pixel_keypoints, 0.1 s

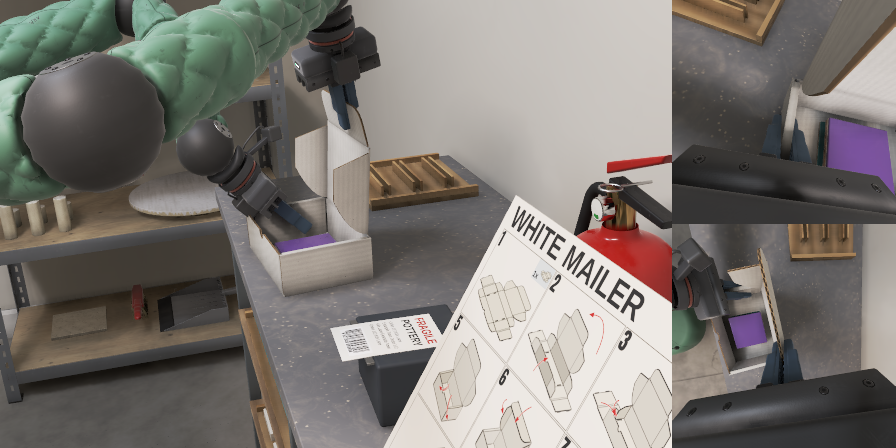R 18 -153 1264, 19 79 58, 91 -37 21, 3. L -57 -1 1431, 69 56 45, 33 32 -89, 9. Base. Camera 1331, -7 -93 -36

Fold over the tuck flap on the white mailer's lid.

R495230500508344501519337500 L412440502468505505464498500 B500500500
